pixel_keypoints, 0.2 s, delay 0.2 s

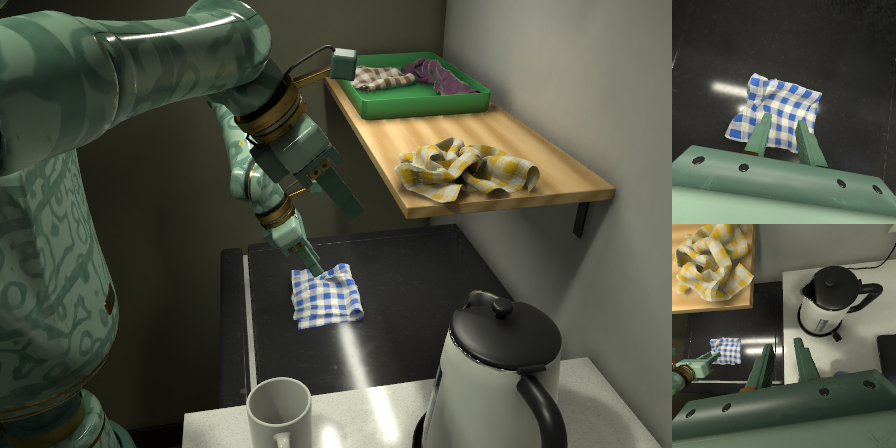R 10 -27 629, 54 62 57, 34 46 -82, 28. L -42 76 1079, 49 73 48, 17 46 -87, 34. Base. Camera 679, -1 -87 -48

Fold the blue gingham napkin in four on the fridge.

L452524483489603483485576488 B500500500
